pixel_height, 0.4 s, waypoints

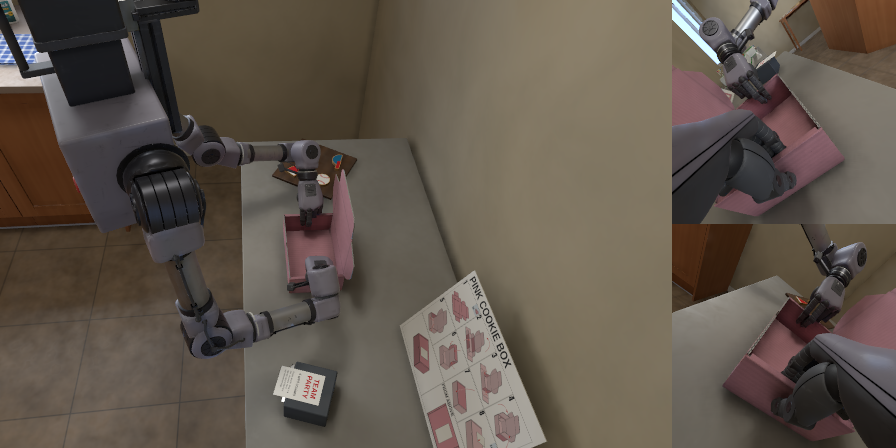R 27 1200 790, 0 100 7, -9 -7 99, 5, tips 15 36 124, 21 55 125, 5 56 126, -12 43 56, -28 40 51. L -5 1199 1028, 1 100 -7, -16 7 98, 5, tips 15 -38 124, 21 -58 125, 5 -59 125, -12 -42 56, -28 -39 51. Base. Camera 1252, 6 76 65, 100 -8 0

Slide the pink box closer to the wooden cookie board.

R309281051500500500495t502517494i499493497m500491496r500500500l500500500 L302219052500500500495t502484494i499508497m500506497r500501500l500500500 B506498501
